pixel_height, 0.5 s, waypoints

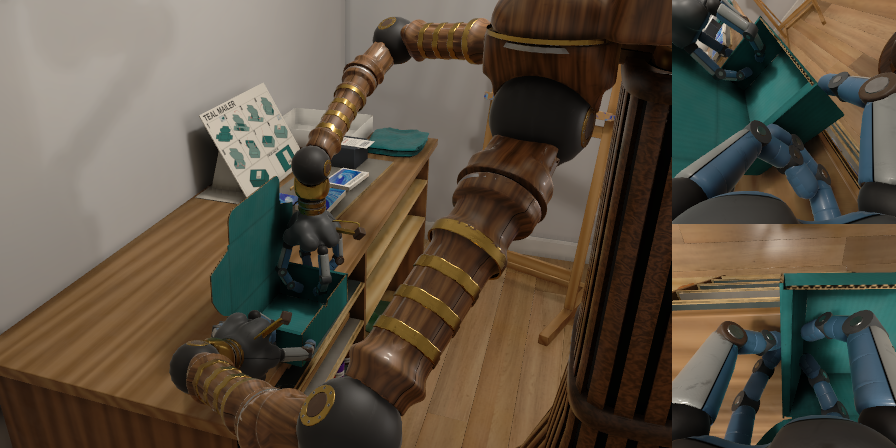R -54 766 1289, 0 100 0, -92 0 -40, 30, tips 0 -14 174, 36 5 173, 5 36 173, -11 -2 174. L -119 758 1066, 36 40 84, 92 -1 -39, 154, tips 0 67 181, -28 0 107, 1 -107 176, 15 0 138. Base. Camera 803, 0 43 90, 100 0 0

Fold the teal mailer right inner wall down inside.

R313279044500500500473t500517489i485491494m491486495r531502476 L277336045500500500486t500488498i502500507m499517504r507500487 B500500500
